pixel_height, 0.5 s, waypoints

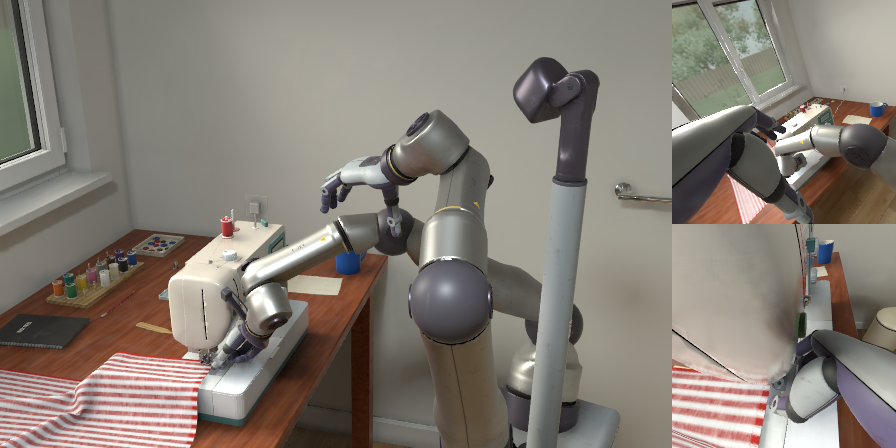R -256 823 1361, -67 74 -1, 31 29 90, 11, tips 16 28 137, 25 74 138, 5 36 98, -11 31 88. L 47 421 1177, -5 93 37, 79 26 -56, 106, tips 17 12 136, 28 -115 137, 6 -116 138, -18 -116 134. Camera 928, 0 35 94, 100 1 0

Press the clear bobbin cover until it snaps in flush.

R222366091500500500501t500500500i500500500m500500500r500500500 L365213507
